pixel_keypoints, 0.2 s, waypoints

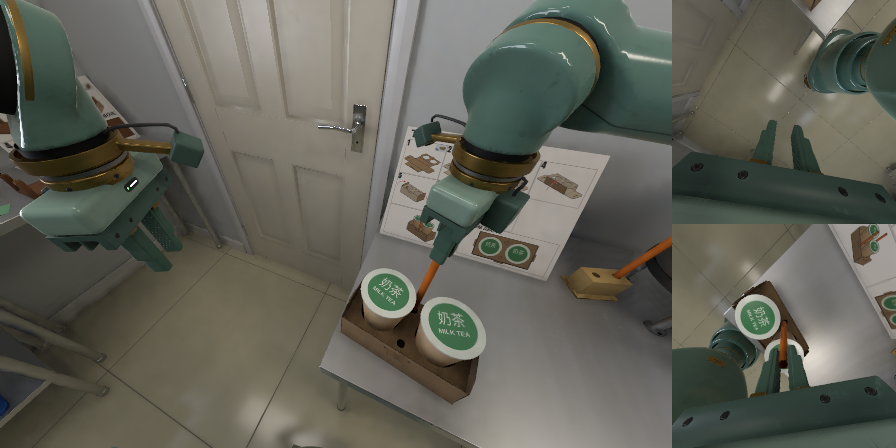R 150 37 313, 0 73 69, 77 -44 46, 11. L -224 38 294, 0 71 70, 5 70 -71, 22. Base. Camera 488, 0 -72 -69

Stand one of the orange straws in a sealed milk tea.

R643428512600545513611532506 L261423501 B500500500
